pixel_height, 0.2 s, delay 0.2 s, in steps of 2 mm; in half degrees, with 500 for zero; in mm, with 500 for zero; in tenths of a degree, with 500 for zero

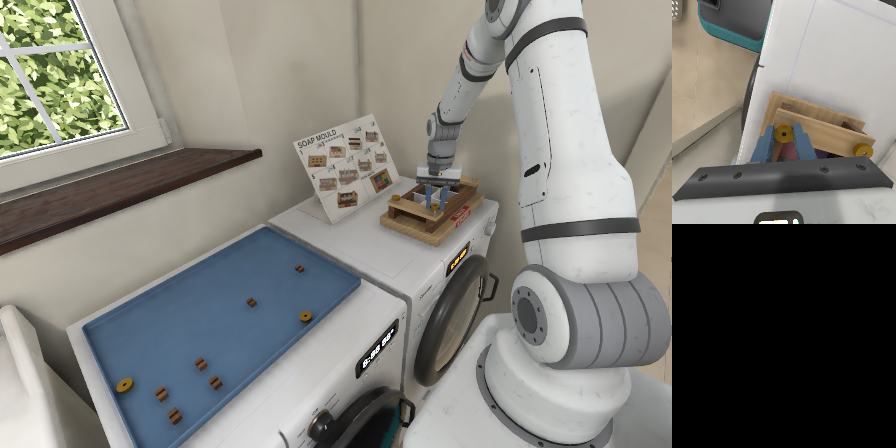R 255 453 770, 0 100 -1, -94 1 34, 26. Base. Camera 1424, -4 54 84, 100 7 0

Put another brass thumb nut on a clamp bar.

R434207480500500500474 B500500500
